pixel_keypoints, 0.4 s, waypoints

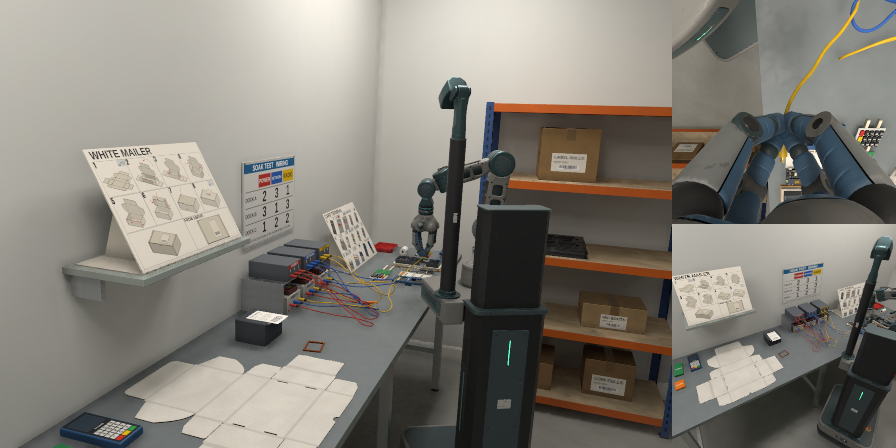R 351 111 2237, 0 96 29, -42 -26 87, 0, tips 0 -8 160, 9 0 160, 0 8 160, -9 0 160. Base. Camera 731, 3 -98 -20

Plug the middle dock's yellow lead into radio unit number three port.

R585478491584522493581520492t500542464i444500440m500446442r556500440 B500500500
